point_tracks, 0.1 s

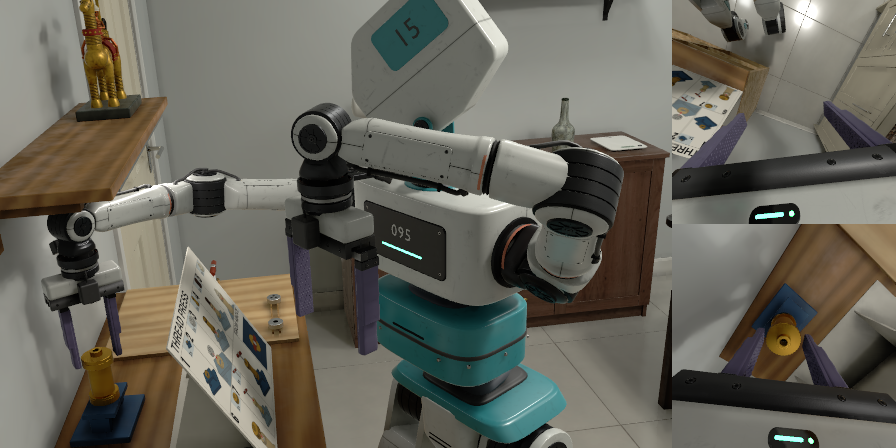R -443 241 1312, 5 94 35, 82 -24 51, 64. L -2 132 939, 5 94 35, 60 25 -76, 128. Base. Camera 810, -6 -94 -35
0: (84.4, 294.6, 1.270)
1: (72.9, 360.6, 1.291)
2: (118.0, 345.6, 1.334)
10: (328.0, 238.4, 0.897)
11: (369.0, 343.6, 0.883)
12: (301.5, 303.8, 0.995)
base: (0.000, 0.000, 0.000)

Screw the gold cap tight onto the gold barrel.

0: (84.1, 294.9, 1.271)
1: (84.0, 357.3, 1.301)
2: (107.3, 349.1, 1.325)
10: (328.0, 238.5, 0.897)
11: (369.0, 343.7, 0.883)
12: (301.5, 303.9, 0.995)
